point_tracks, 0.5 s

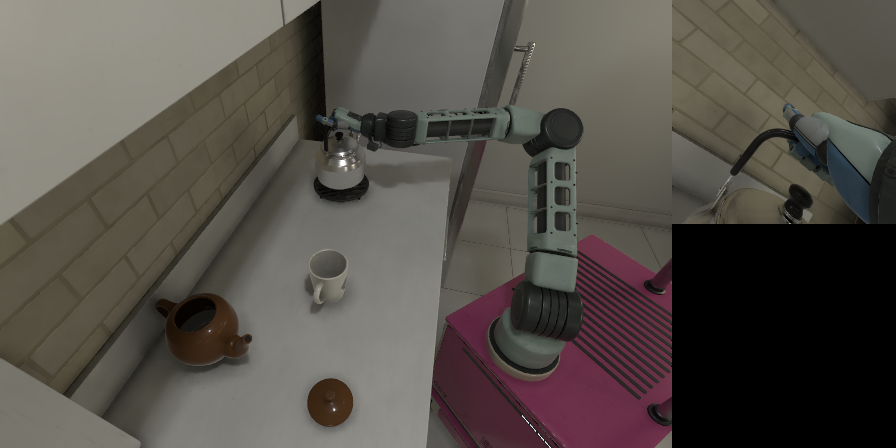R -35 -257 998, -74 33 58, -59 -74 -33, 0, tips 46 84 65, 19 34 49, 5 34 44, -10 32 40, -24 30 41. Camera 700, -3 -73 -68
0: (355.6, 109.2, 0.928)
1: (324.7, 134.3, 1.001)
2: (320.4, 128.5, 0.995)
3: (0.046, 0.084, 0.065)
4: (0.019, 0.034, 0.049)
5: (0.005, 0.034, 0.044)
6: (-0.010, 0.032, 0.040)
7: (-0.024, 0.030, 0.041)

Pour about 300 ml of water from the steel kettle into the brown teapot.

0: (356.6, 111.3, 0.950)
1: (326.8, 135.7, 1.025)
2: (322.6, 130.0, 1.018)
3: (0.046, 0.084, 0.066)
4: (0.019, 0.035, 0.048)
5: (0.004, 0.036, 0.045)
6: (-0.010, 0.033, 0.039)
7: (-0.024, 0.031, 0.040)
